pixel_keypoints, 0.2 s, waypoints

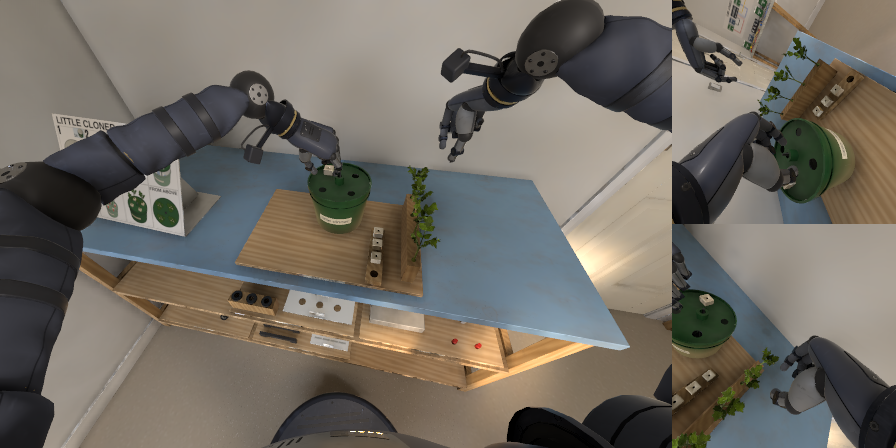R 229 -153 483, 0 67 74, -7 -74 67, 18, tips 15 23 124, 15 70 125, 6 44 74, -10 40 66, -22 39 60. L -28 -128 571, 8 34 94, -98 -12 13, 22, tips 15 -21 124, 15 -73 125, 6 -44 73, -10 -40 65, -21 -39 59. Camera 559, 0 -67 -74

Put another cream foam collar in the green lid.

R636288498615393498607379498t500500500i500500500m500500500r500500500l500501499 L484399462483445469501447468t500499500i500501500m500500501r500500500l500500501
